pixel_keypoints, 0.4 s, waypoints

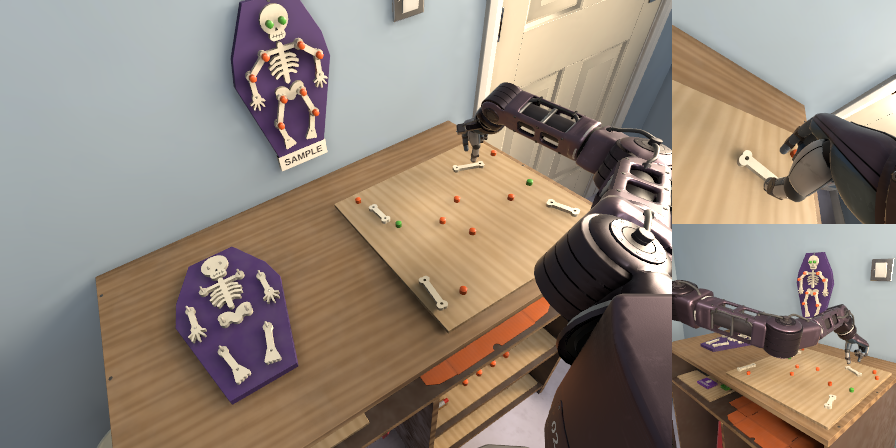R 330 -177 961, 13 71 69, -10 -68 72, 21, tips 12 16 104, 13 62 105, 5 37 62, -9 34 56, -18 33 50. Base. Camera 640, -13 -71 -69

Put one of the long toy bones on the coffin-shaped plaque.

R636345525633413527629402519t500508500i499492500m500500501r500499499l500500500
